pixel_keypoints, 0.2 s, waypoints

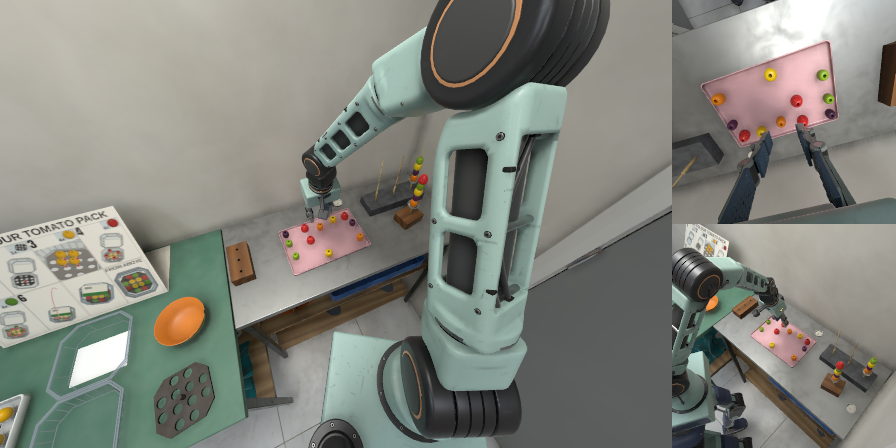R -56 -31 742, -9 40 91, -93 30 -22, 43. Camera 716, 0 -61 -79

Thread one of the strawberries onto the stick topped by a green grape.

R474477536483496531465506531
